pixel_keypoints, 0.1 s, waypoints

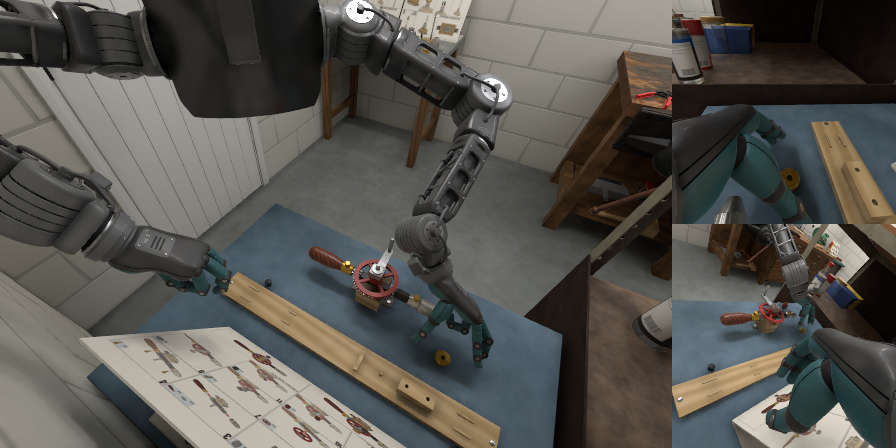R -221 97 483, -1 68 73, 100 -3 4, 42, tips 15 18 124, 24 76 125, 6 76 125, -10 40 66. L 210 234 565, -21 95 24, -94 -26 21, 96, tips 15 11 123, 24 -103 125, 6 -104 125, -10 -40 66. Base. Camera 614, 1 -68 -73

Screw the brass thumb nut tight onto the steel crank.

R334516498342590498384588499t500500500i500500500m501500500r500501500 L628601488580670496639698501t500491501i500507500m500508500r500500500 B500500500
